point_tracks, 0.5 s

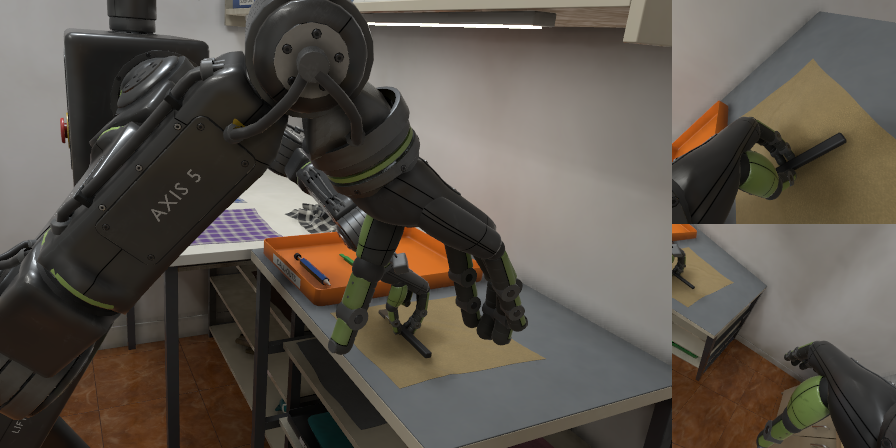R 58 76 428, -7 95 31, 91 -6 41, 96, tips 15 -12 123, 21 106 124, 4 106 125, -13 107 122, -28 104 102. L 126 189 1060, -8 95 31, -89 8 -45, 10, tips 15 -34 124, 24 -58 126, 6 -59 125, -10 -43 56, -22 -41 51. Base. Camera 1318, 7 -95 -30
0: (433.6, 168.0, 0.391)
1: (342.7, 336.7, 0.404)
2: (476.1, 315.7, 0.452)
3: (0.015, -0.012, 0.123)
4: (0.021, 0.106, 0.124)
5: (0.004, 0.106, 0.125)
6: (-0.013, 0.107, 0.122)
7: (-0.028, 0.104, 0.102)
10: (410.7, 265.1, 1.023)
11: (396.4, 326.7, 1.053)
12: (409.7, 324.1, 1.066)
13: (0.015, -0.034, 0.124)
14: (0.024, -0.058, 0.126)
15: (0.006, -0.059, 0.125)
16: (-0.010, -0.043, 0.056)
17: (-0.022, -0.041, 0.051)
base: (0.000, 0.000, 0.000)

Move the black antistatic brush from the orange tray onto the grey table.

0: (433.1, 167.5, 0.392)
1: (342.5, 336.2, 0.405)
2: (475.8, 315.2, 0.452)
10: (410.6, 269.0, 1.025)
11: (398.4, 329.9, 1.057)
12: (407.4, 328.1, 1.066)
13: (0.016, -0.044, 0.120)
14: (0.022, -0.051, 0.123)
15: (0.006, -0.055, 0.123)
17: (-0.021, -0.041, 0.052)
